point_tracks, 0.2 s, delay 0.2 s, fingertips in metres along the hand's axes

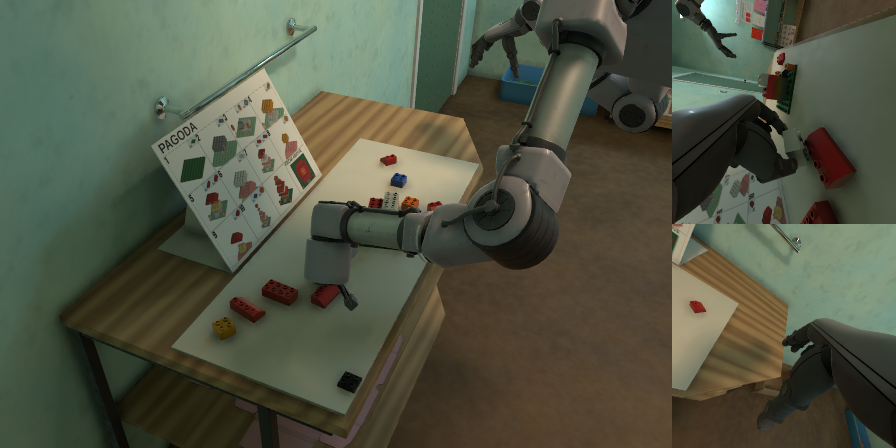R 403 -396 1542, 6 76 65, -77 -38 51, 96, tips 15 -12 123, 26 105 124, 5 106 125, -16 106 122, -40 102 103. L -23 80 1190, -43 34 83, -62 56 -55, 14, tips 14 -26 124, 22 -66 125, 5 -44 67, -11 -41 60, -27 -38 54. Base. Camera 1583, 0 -81 -59
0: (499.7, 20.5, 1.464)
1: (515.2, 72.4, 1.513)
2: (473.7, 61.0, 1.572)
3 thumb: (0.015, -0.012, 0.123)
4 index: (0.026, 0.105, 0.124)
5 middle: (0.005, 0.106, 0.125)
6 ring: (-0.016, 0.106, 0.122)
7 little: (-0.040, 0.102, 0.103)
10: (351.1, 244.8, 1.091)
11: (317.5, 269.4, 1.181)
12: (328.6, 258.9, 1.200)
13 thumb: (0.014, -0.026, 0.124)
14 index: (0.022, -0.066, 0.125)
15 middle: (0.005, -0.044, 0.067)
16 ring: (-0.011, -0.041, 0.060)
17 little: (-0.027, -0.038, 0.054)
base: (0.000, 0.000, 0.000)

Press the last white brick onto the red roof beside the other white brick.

0: (499.7, 20.5, 1.464)
1: (515.1, 72.4, 1.513)
2: (473.6, 61.0, 1.572)
10: (348.2, 217.2, 1.081)
11: (322.0, 252.3, 1.170)
12: (327.7, 245.9, 1.182)
13 thumb: (0.017, -0.038, 0.121)
14 index: (0.021, -0.054, 0.122)
15 middle: (0.005, -0.044, 0.063)
16 ring: (-0.011, -0.042, 0.057)
17 little: (-0.027, -0.039, 0.052)
